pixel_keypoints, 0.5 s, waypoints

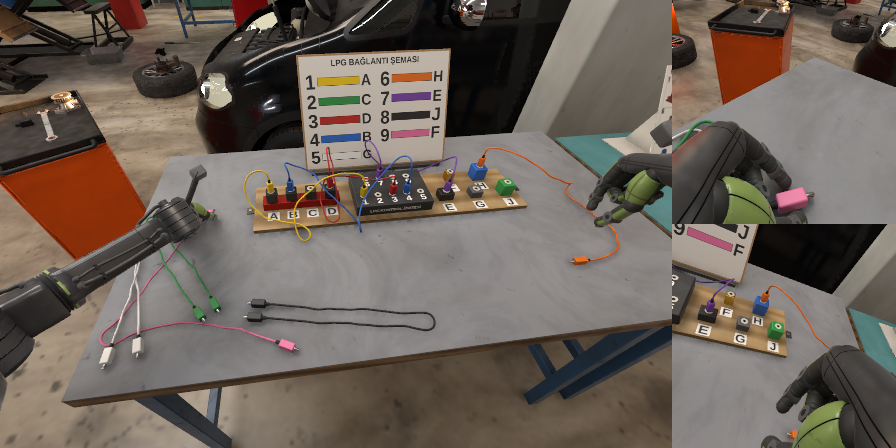R 425 -20 495, -17 66 73, 24 -69 68, 12, tips 15 28 124, 15 66 125, 6 44 74, -10 40 66, -21 39 60. L -333 -25 786, 27 13 95, 90 31 -29, 12, tips 15 -28 124, 15 -66 125, 6 -44 74, -10 -40 66, -21 -39 59. Base. Head 4 45. Camera 1376, 0 -70 -71

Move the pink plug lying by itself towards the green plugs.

R831387500763488504757471497t500500500i499501500m500500500r500501500l500500500 L334471501374486503368482499t500492499i501507500m500500499r500500499l499500500 B500500500 E499500
